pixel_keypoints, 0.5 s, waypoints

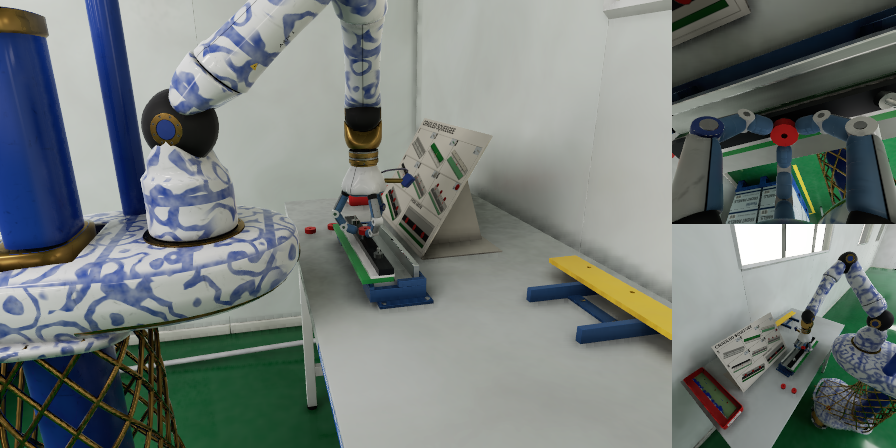R 61 20 1018, 4 95 31, -62 27 -74, 29, tips 0 -22 132, 19 12 133, -20 12 132. Base. Camera 406, -4 -95 -30

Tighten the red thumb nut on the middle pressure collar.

R527430499529509496526516504t500503499i494496497m506496498
